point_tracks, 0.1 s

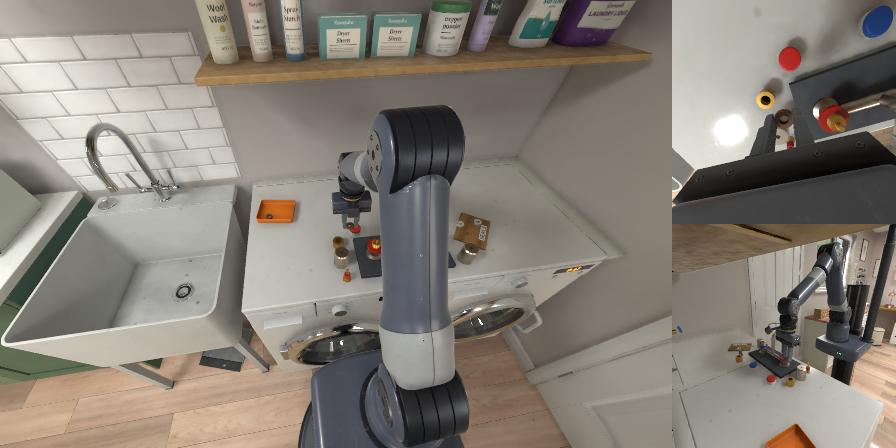R 45 0 806, 1 66 75, 100 -7 5, 25. Camera 722, 0 -67 -75
0: (350.7, 195.2, 0.715)
1: (342.2, 223.4, 0.804)
2: (356.0, 222.4, 0.807)

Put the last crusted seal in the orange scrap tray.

0: (334.9, 191.9, 0.736)
1: (329.7, 219.0, 0.828)
2: (339.9, 218.6, 0.829)
